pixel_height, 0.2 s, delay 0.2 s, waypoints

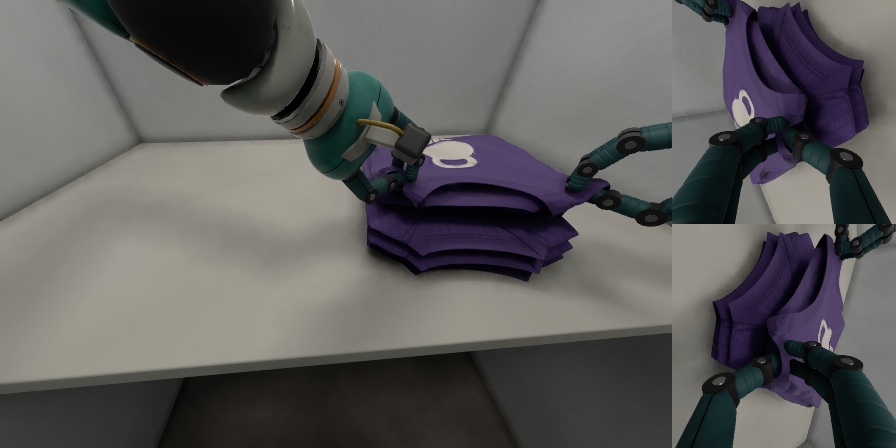R 292 128 232, -55 62 56, -43 -79 45, 0, tips 0 -7 142, 12 8 145, -12 9 145. L 80 126 262, 63 62 46, -51 78 -36, 0, tips 0 5 142, 12 -5 145, -12 -5 145. Base. Head 10 38. Camera 246, 0 62 79, 100 0 0

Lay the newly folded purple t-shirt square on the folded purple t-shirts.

R587187118t500523485i500482491m500480489 L398174120500500500500t500478485i500519489m500519489 B500500500
